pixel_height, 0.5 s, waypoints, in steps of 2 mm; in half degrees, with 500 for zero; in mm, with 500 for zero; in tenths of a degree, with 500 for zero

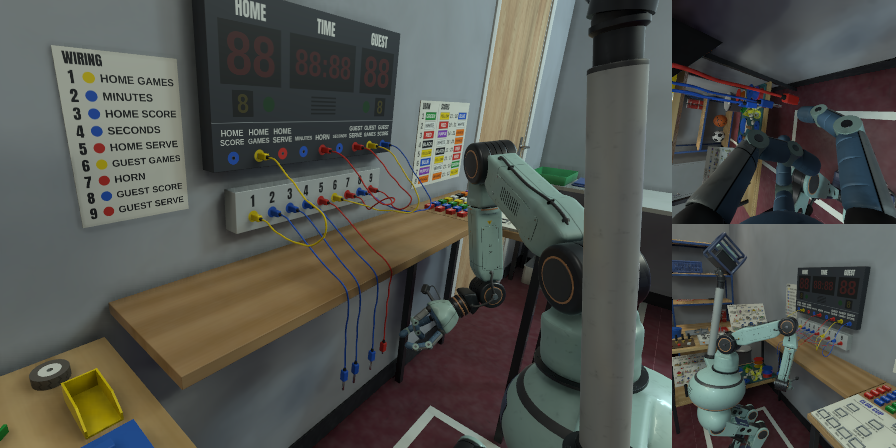R 216 601 876, -85 50 -13, 50 86 8, 38, tips 0 28 102, 23 13 147, -23 13 147. Base. Camera 1262, 1 32 95, 100 -5 0

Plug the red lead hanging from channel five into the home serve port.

R389340317497462499499t500500500i501499500m500500500 B500500500
